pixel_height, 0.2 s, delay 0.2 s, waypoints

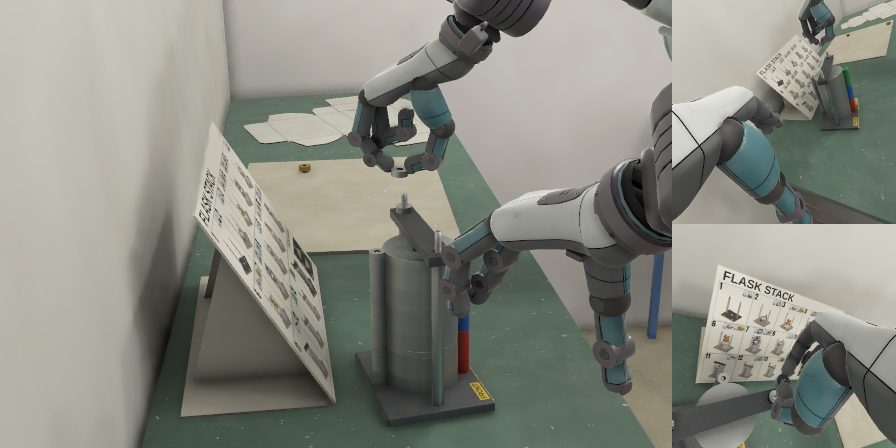R 65 347 1076, -2 100 3, -89 -3 45, 5, tips 24 39 134, 28 73 136, 9 56 79. L 155 358 669, -3 97 22, 69 19 -70, 119, tips 22 14 152, 30 -130 154, 6 -130 154. Base. Camera 620, -1 36 93, 100 4 0

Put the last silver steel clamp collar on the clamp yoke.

R428198268500499500495t501512495i502489494m500499500 L539329261500499500500 B500500500
